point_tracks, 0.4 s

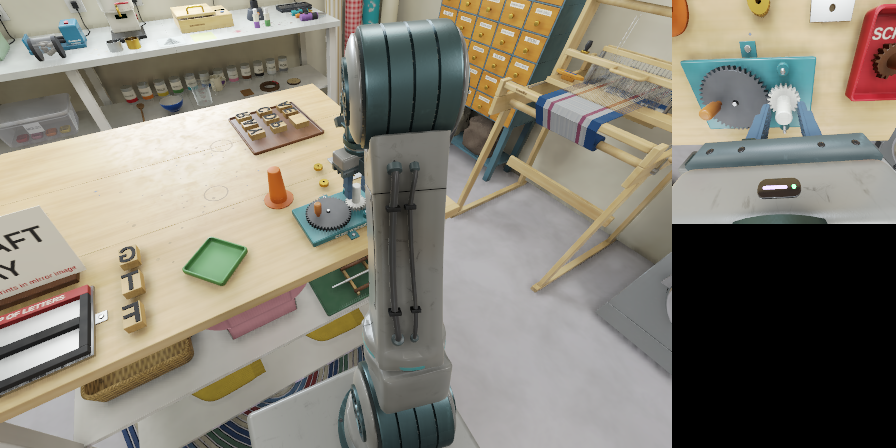R 51 -84 766, 1 69 73, 85 -39 36, 38. Base. Head -23 47. Camera 568, 0 -68 -73
0: (357.7, 147.3, 0.679)
1: (345.9, 193.3, 0.756)
2: (365.0, 185.1, 0.777)
base: (0.000, 0.000, 0.000)
head: (-0.394, 0.826)

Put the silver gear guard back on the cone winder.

0: (358.0, 144.6, 0.674)
1: (345.9, 191.1, 0.751)
2: (365.2, 182.9, 0.772)
head: (-0.393, 0.824)
